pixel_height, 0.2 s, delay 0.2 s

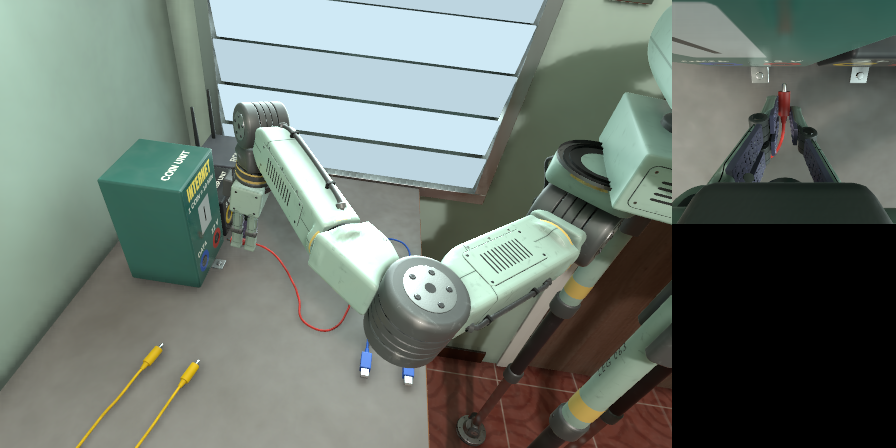R -130 545 575, -16 99 3, 14 -1 99, 13. Base. Camera 597, 5 65 75, 100 -8 0

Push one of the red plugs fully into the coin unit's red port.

R241236053499498500488 B500500500
